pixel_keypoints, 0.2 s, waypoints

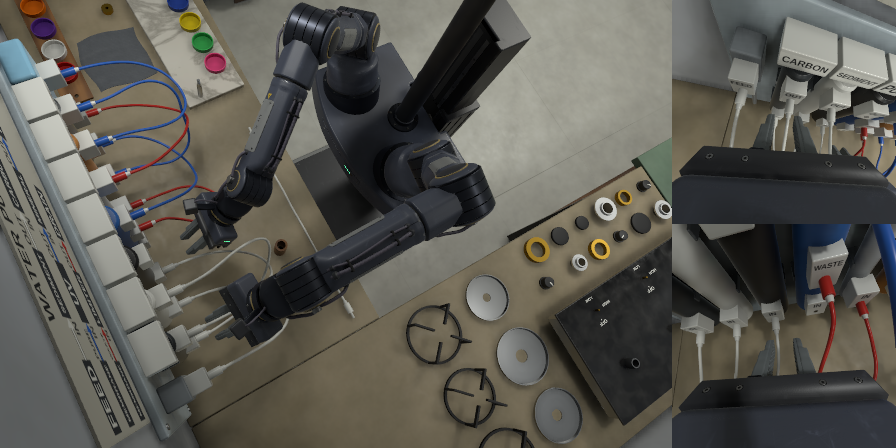R -319 41 1060, -68 51 53, -44 -86 25, 26. L -214 184 882, -73 40 55, -50 -87 -3, 26. Base. Camera 2087, 18 -27 -94

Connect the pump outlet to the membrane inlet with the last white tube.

R396461471366514475360486476 L439611496391634495406665496 B500500500
